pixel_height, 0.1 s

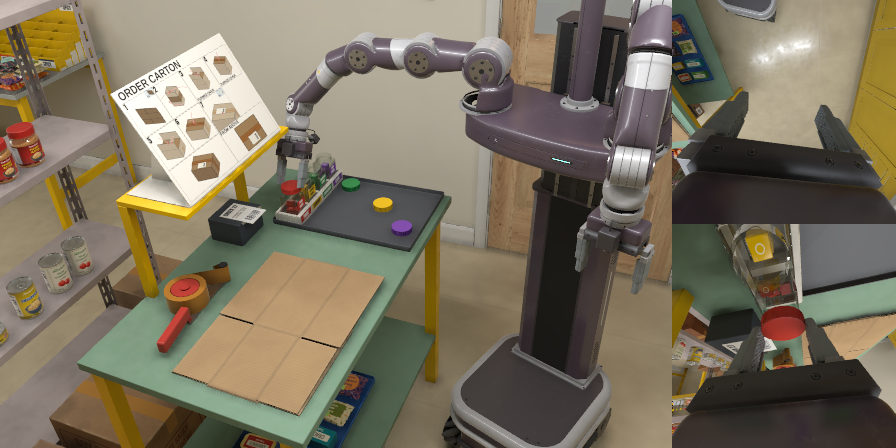R -207 950 1653, -19 89 -42, 90 -1 -44, 58. L 440 777 938, 0 100 0, 72 0 -70, 94. Base. Camera 1080, -4 56 83, 100 8 0

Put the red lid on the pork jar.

R291183123487500506490 L608272303500500500500 B500500500
